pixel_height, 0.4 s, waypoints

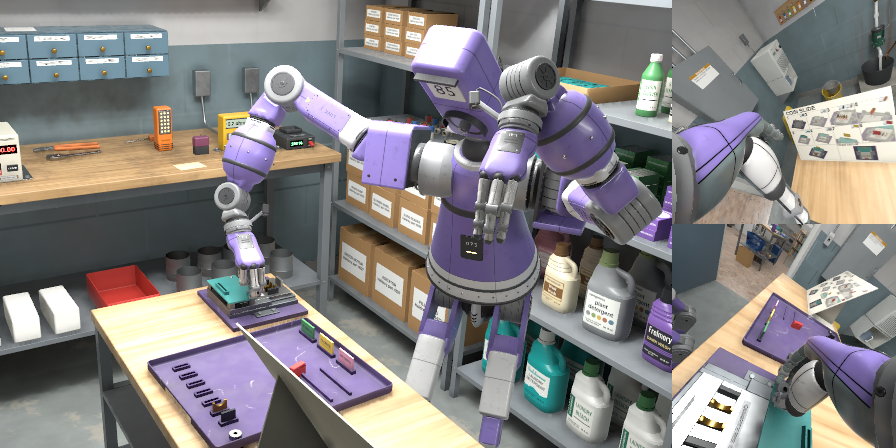R -164 765 1582, 0 100 1, 41 1 -91, 12, tips 17 34 123, 24 58 124, 6 63 124, -10 42 57. L 248 380 1057, 0 100 0, 39 0 92, 96, tips 15 12 123, 21 -106 124, 4 -106 125, -13 -107 122. Base. Camera 834, 1 35 94, 100 -4 0

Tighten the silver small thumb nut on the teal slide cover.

R251290069499537500488t500517494i498493498m500495497r500501499 L489220454 B500500500
